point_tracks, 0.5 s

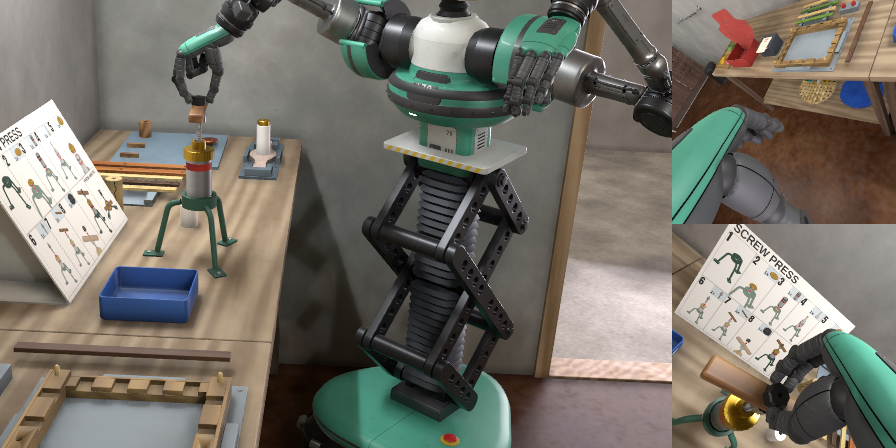R -259 -241 1580, -6 94 35, -100 -4 -5, 22, tips 13 26 125, 24 63 126, 6 62 126, -10 42 56, -22 42 51. L 309 -196 1344, -6 93 35, 65 -23 73, 96, tips 15 12 123, 21 -106 124, 4 -106 125, -13 -107 122, -28 -104 102. Base. Camera 1472, 5 -93 -35
0: (196.9, 29.7, 1.538)
1: (208.2, 95.2, 1.581)
2: (185.9, 94.1, 1.578)
3: (0.013, 0.026, 0.125)
4: (0.024, 0.063, 0.126)
5: (0.006, 0.062, 0.126)
6: (-0.010, 0.042, 0.056)
7: (-0.022, 0.042, 0.051)
10: (538.6, 24.2, 1.302)
11: (545.0, 96.1, 1.386)
12: (510.1, 105.4, 1.302)
13: (0.015, 0.012, 0.123)
14: (0.021, -0.106, 0.124)
15: (0.004, -0.106, 0.125)
16: (-0.013, -0.107, 0.122)
17: (-0.028, -0.104, 0.102)
base: (0.000, 0.000, 0.000)

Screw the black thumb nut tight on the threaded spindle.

0: (196.5, 29.7, 1.534)
1: (206.4, 92.5, 1.598)
2: (187.6, 96.9, 1.554)
3: (0.015, 0.023, 0.124)
4: (0.023, 0.070, 0.126)
5: (0.006, 0.073, 0.125)
6: (-0.010, 0.041, 0.063)
7: (-0.022, 0.040, 0.056)
10: (538.8, 24.4, 1.301)
11: (545.1, 96.3, 1.385)
12: (510.2, 105.7, 1.301)
